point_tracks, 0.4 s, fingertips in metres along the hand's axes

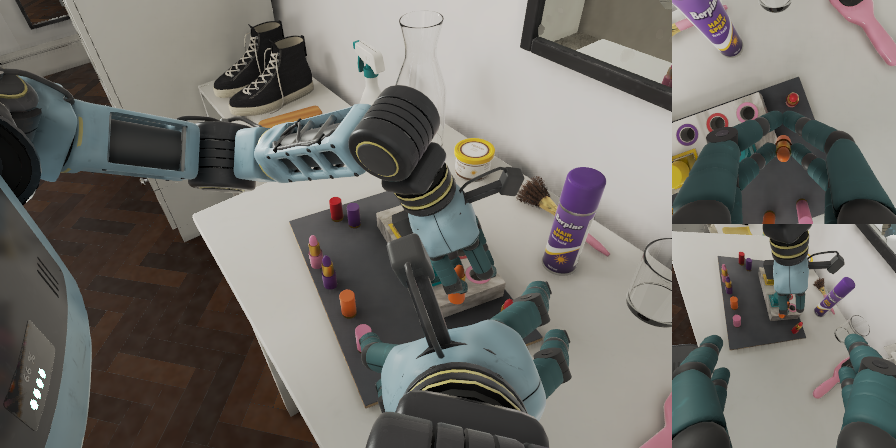R 92 89 360, 24 -4 97, 91 -34 -24, 112, tips 19 -66 131, 19 66 131, -19 66 131, -19 -66 131. L 164 56 581, 50 63 59, -2 69 -72, 0, tips 19 5 131, 19 -8 130, -19 -15 131, -19 14 131. Camera 572, -10 -72 -69
0: (460.6, 408.5, 0.243)
1: (376.3, 366.1, 0.375)
2: (548.1, 316.5, 0.344)
3 thumb: (0.019, -0.066, 0.131)
4 index: (0.019, 0.066, 0.131)
5 middle: (-0.019, 0.066, 0.131)
6 ring: (-0.019, -0.066, 0.131)
10: (433.8, 203.8, 0.510)
11: (472.9, 275.7, 0.574)
12: (469.9, 263.0, 0.588)
13 thumb: (0.019, 0.005, 0.131)
14 index: (0.019, -0.008, 0.130)
15 middle: (-0.019, -0.015, 0.131)
16 ring: (-0.019, 0.014, 0.131)

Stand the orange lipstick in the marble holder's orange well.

0: (460.0, 407.2, 0.244)
1: (376.2, 365.5, 0.376)
2: (547.7, 315.8, 0.344)
10: (418.8, 137.6, 0.570)
11: (455.5, 207.6, 0.637)
12: (452.1, 197.8, 0.651)
13 thumb: (0.019, 0.003, 0.130)
14 index: (0.019, -0.005, 0.129)
15 middle: (-0.019, -0.010, 0.129)
16 ring: (-0.019, 0.009, 0.129)
